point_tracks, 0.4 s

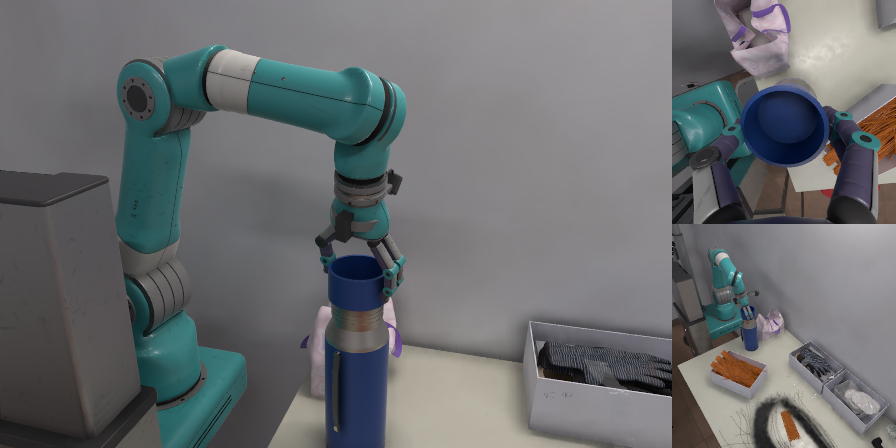R 28 68 675, 0 81 58, 85 31 -43, 71, tips 0 -43 122, 10 43 123, -10 43 123. Camera 566, 0 -94 -35
0: (359.1, 196.9, 0.605)
1: (326.8, 263.7, 0.695)
2: (388.4, 288.5, 0.656)
3: (0.000, -0.043, 0.122)
4: (0.010, 0.043, 0.123)
5: (-0.010, 0.043, 0.123)

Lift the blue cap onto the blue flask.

0: (359.2, 198.6, 0.606)
1: (324.7, 264.3, 0.697)
2: (391.1, 291.0, 0.655)
3: (0.000, -0.047, 0.122)
4: (0.010, 0.047, 0.123)
5: (-0.010, 0.047, 0.123)
